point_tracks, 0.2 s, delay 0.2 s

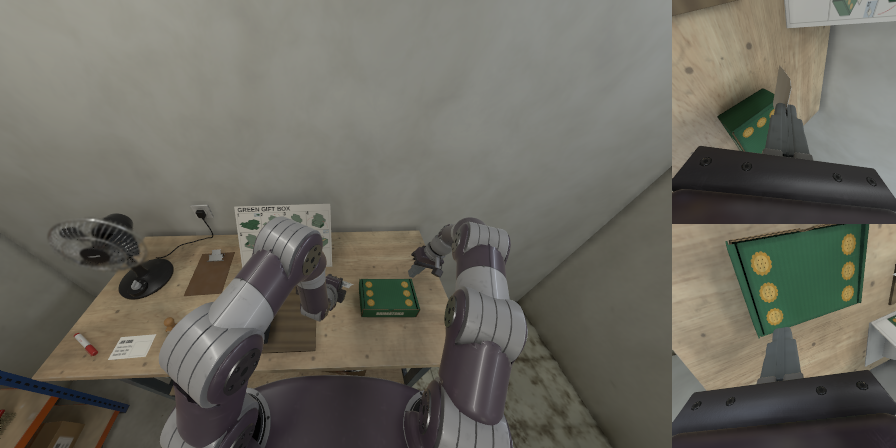R 297 190 872, -35 68 65, -94 -26 -23, 0. L 9 213 791, 28 2 96, 26 -96 -6, 0. Base. Camera 884, 0 -73 -69
0: (430.5, 253.7, 0.794)
1: (413.4, 272.4, 0.874)
2: (409.0, 271.3, 0.870)
10: (327.0, 293.0, 0.676)
11: (338.4, 280.7, 0.791)
12: (336.9, 286.1, 0.792)
base: (0.000, 0.000, 0.000)

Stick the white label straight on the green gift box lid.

0: (430.6, 253.6, 0.793)
1: (413.6, 272.3, 0.874)
2: (409.2, 271.2, 0.869)
10: (367.6, 294.5, 0.676)
11: (366.0, 280.3, 0.795)
12: (365.5, 285.9, 0.795)
